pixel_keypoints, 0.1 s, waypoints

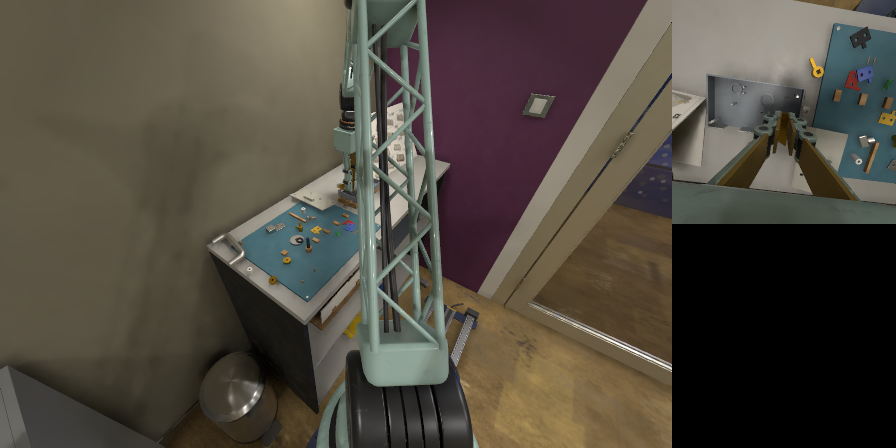R 60 -165 1067, 1 78 62, -60 50 -62, 11. Head -53 39. Camera 618, 0 -77 -63

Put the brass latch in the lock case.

R514401501514440498512442505 E503497
